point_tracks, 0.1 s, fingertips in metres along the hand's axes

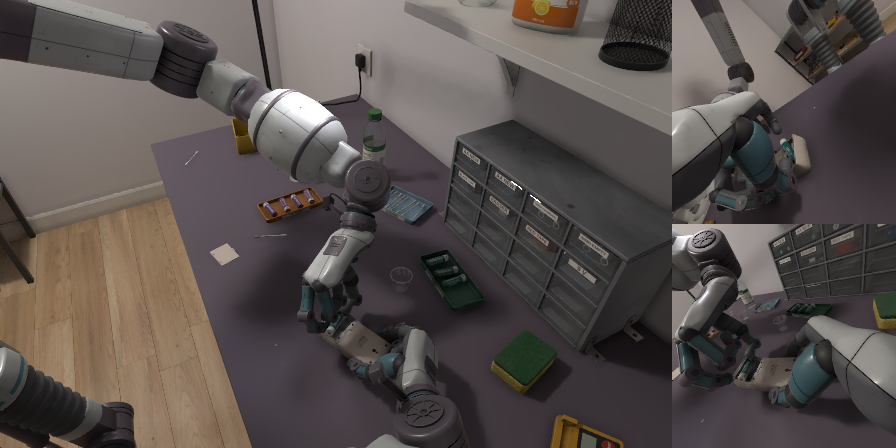R 63 221 794, -56 14 82, 67 -50 55, 37, tips 23 18 153, 23 96 155, 9 56 78. L -1 177 814, 12 94 31, 60 -32 73, 30, tips 23 -23 134, 24 -93 136, 9 -54 79. Camera 703, -3 -76 -65
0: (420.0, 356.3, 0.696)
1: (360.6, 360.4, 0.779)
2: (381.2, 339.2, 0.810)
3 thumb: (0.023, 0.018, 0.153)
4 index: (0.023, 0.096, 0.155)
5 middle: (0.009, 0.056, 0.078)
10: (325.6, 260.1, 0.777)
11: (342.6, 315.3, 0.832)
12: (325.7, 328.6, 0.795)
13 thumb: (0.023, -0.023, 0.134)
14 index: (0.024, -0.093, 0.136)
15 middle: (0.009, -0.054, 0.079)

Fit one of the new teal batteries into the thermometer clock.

0: (419.6, 357.3, 0.699)
1: (363.2, 358.6, 0.785)
2: (378.2, 343.1, 0.808)
3 thumb: (0.024, 0.053, 0.146)
4 index: (0.027, 0.062, 0.146)
10: (325.9, 258.2, 0.776)
11: (343.2, 313.3, 0.832)
12: (325.1, 327.4, 0.793)
13 thumb: (0.025, -0.020, 0.136)
